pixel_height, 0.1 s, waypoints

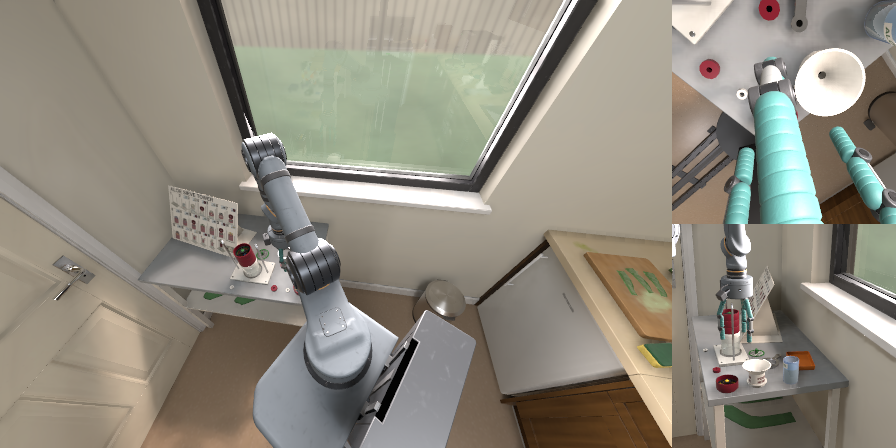R -201 820 533, 0 100 0, 15 0 99, 92. Base. Camera 991, 0 75 67, 100 0 0

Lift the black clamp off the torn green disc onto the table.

R269246214499499500500 B500500500
